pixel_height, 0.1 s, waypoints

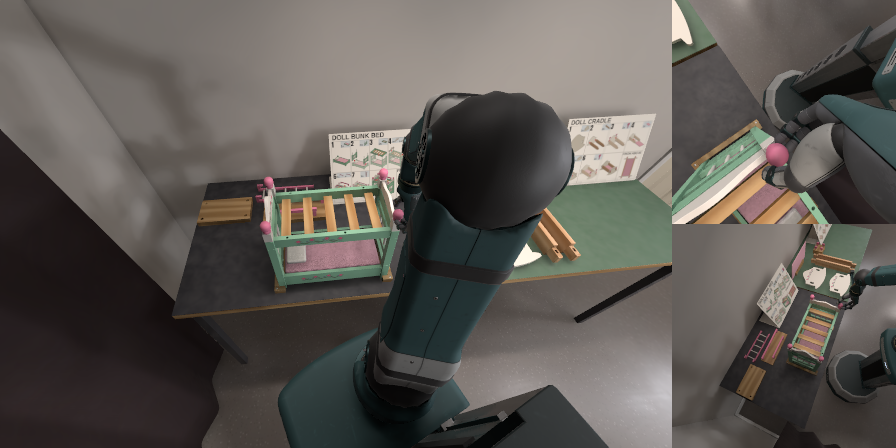R 172 551 501, -21 80 56, 28 60 -75, 32, tips 15 23 124, 21 71 126, 3 70 126. Base. Camera 895, 0 77 64, 100 0 0

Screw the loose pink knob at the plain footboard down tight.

R399212344500418500502t500499500i500500500m500500500 B500500500
